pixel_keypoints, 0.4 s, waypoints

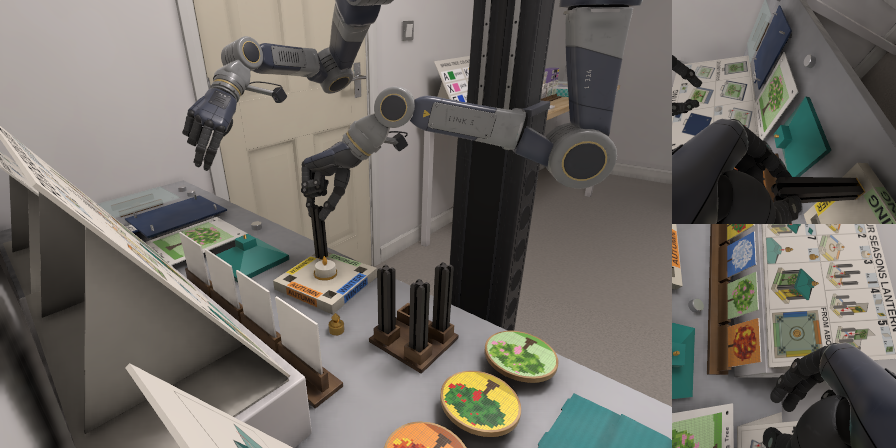R -262 -129 823, -41 86 31, 6 36 -93, 22, tips 15 28 124, 24 65 125, 6 65 125, -10 40 66, -21 39 59. L -33 -23 779, -24 97 5, 80 23 -55, 2, tips 15 -36 123, 16 -62 125, 7 -45 63, -10 -43 57, -22 -41 52. Base. Camera 1204, -6 -90 -42

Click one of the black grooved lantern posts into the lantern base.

R389319500372400504367408497t500500500i500500500m500500500r500500500l500500500 L497398506486490508479487504t505468484i507533484m500500500r500500499l500500499 B500500500
